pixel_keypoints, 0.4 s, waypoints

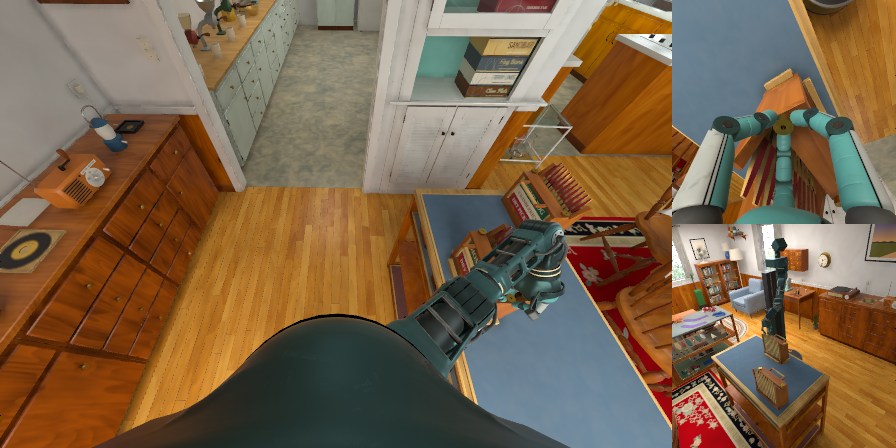R 496 210 667, 6 59 81, -46 -70 54, 19, tips 0 -18 152, 15 9 152, -16 9 152. Base. Camera 1726, 0 -59 -81

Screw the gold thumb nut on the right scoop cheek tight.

R700584499677621494669596504t500498500i501500500m499501500 B500500500
